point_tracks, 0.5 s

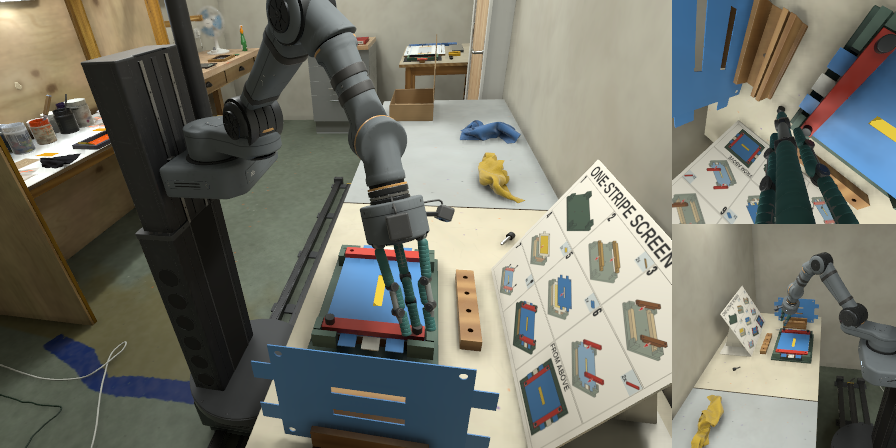R 129 157 640, 22 97 6, -81 15 56, 29. Base. Camera 572, -7 -85 -52
0: (399.7, 248.4, 0.633)
1: (430.0, 321.0, 0.626)
2: (401.5, 321.3, 0.654)
base: (0.000, 0.000, 0.000)

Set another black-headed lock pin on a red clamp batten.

0: (368.3, 288.4, 0.599)
1: (428.2, 339.2, 0.611)
2: (401.9, 349.3, 0.635)
